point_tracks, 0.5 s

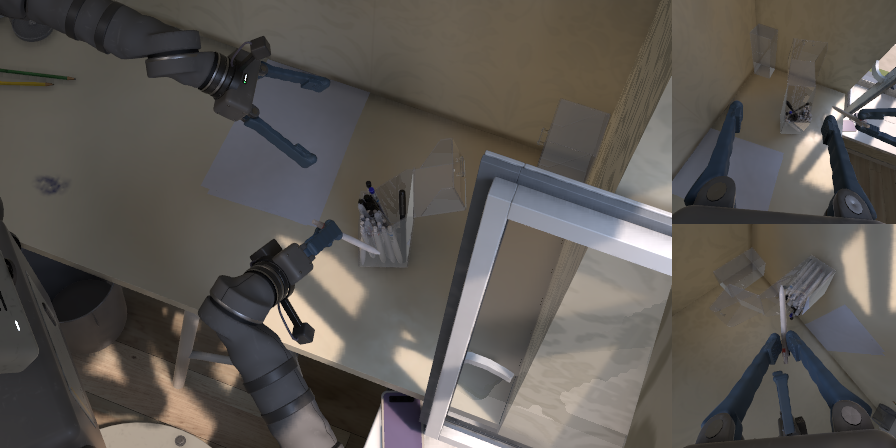R -14 17 1710, 50 -40 77, -63 45 64, 8. L -35 -160 1751, 81 35 46, -14 89 -43, 124. Camera 1805, 0 -44 -90
0: (284.2, 267.5, 1.617)
1: (331.7, 229.7, 1.701)
2: (320.2, 237.9, 1.719)
10: (247.3, 89.3, 1.695)
11: (305.5, 160.4, 1.720)
12: (319.2, 82.1, 1.782)

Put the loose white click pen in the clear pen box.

0: (296.5, 222.6, 1.599)
1: (353.8, 203.3, 1.681)
2: (341.0, 197.0, 1.694)
10: (247.2, 89.3, 1.695)
11: (305.4, 160.4, 1.720)
12: (319.2, 82.2, 1.782)
